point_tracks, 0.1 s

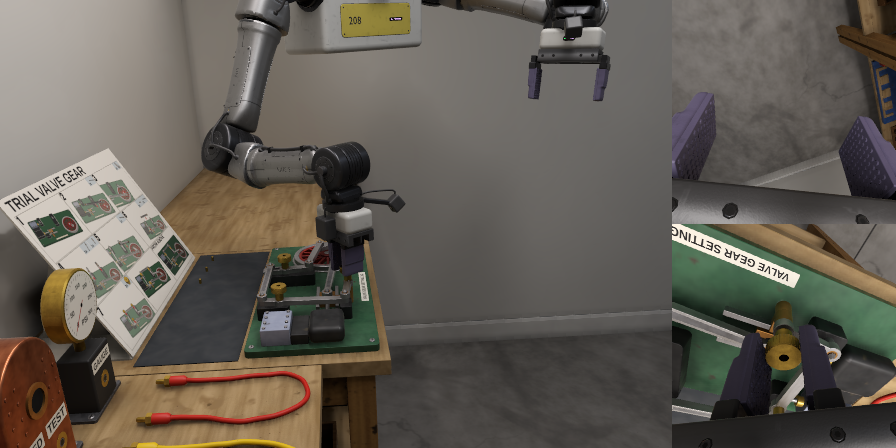R 19 70 967, 6 95 30, 55 22 -80, 25. L 395 -226 960, -5 98 20, -84 -15 52, 94. Base. Camera 450, -6 -95 -31
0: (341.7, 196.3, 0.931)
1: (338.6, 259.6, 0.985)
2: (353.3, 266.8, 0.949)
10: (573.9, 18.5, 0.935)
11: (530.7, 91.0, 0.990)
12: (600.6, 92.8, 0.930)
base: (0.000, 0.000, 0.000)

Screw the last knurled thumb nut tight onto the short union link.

0: (341.3, 197.1, 0.930)
1: (345.0, 261.7, 0.976)
2: (345.8, 266.0, 0.957)
10: (573.8, 18.6, 0.935)
11: (530.5, 91.1, 0.989)
12: (600.4, 92.9, 0.930)
